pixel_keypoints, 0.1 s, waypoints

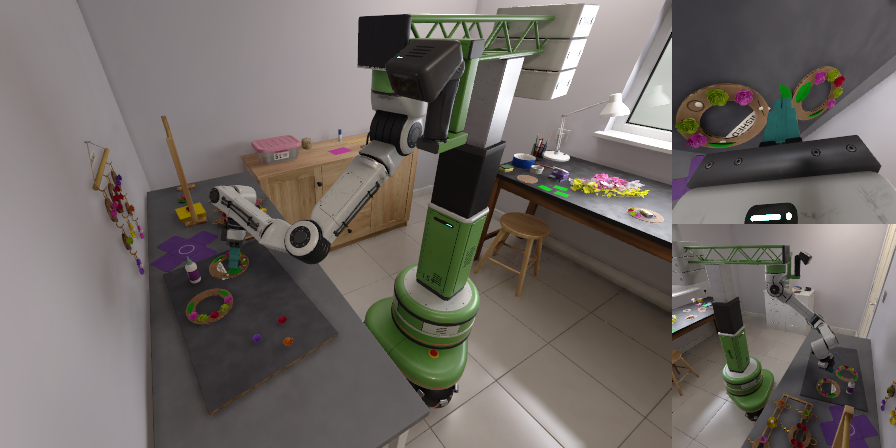R -339 133 992, -16 98 13, 19 16 -97, 0. Base. Camera 727, -2 -84 -55

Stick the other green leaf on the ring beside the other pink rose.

R392504533389553534387557524 B501500500
